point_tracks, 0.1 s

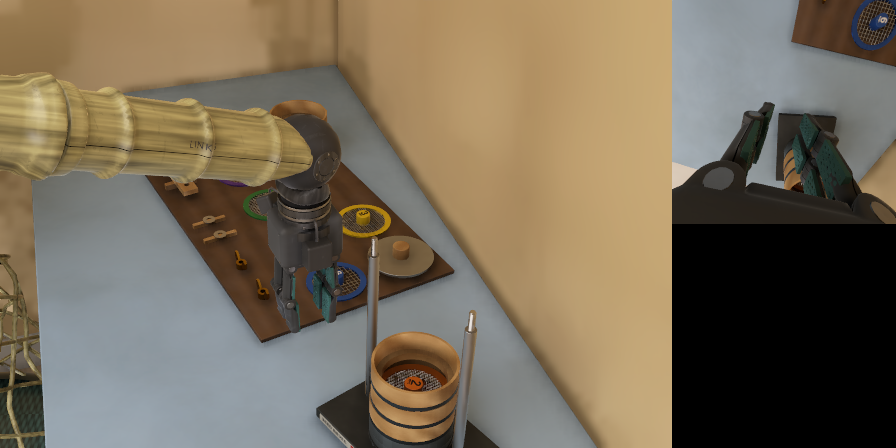R -38 105 1176, 0 81 58, 92 -23 33, 37. Base. Camera 942, 0 -81 -58
0: (304.0, 229.3, 1.106)
1: (285.2, 310.2, 1.167)
2: (325.8, 298.7, 1.185)
base: (0.000, 0.000, 0.000)

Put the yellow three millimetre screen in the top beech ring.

0: (300.8, 211.6, 1.154)
1: (282.4, 288.9, 1.217)
2: (322.5, 280.1, 1.232)
